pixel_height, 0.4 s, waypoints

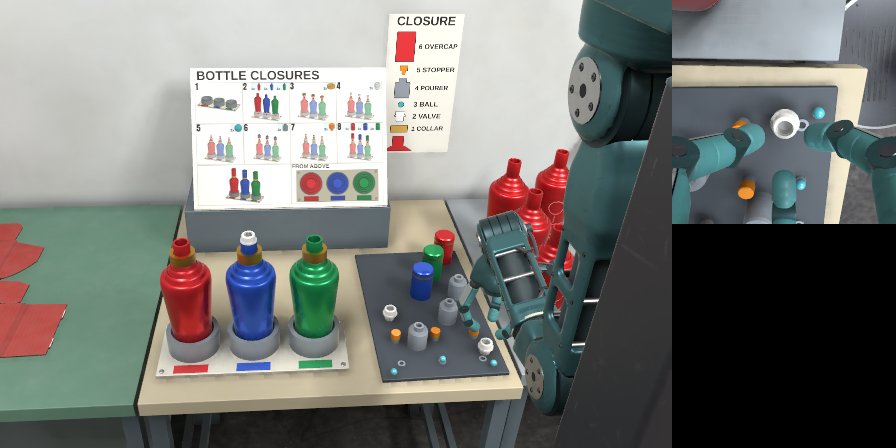R 292 761 868, 0 100 0, -42 0 -91, 34, tips 0 -25 153, 22 13 152, -22 13 152. Base. Camera 839, 1 54 84, 100 -2 0

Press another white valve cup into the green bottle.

R486339038499500500490t500506500i496497500m504498500 B500500500
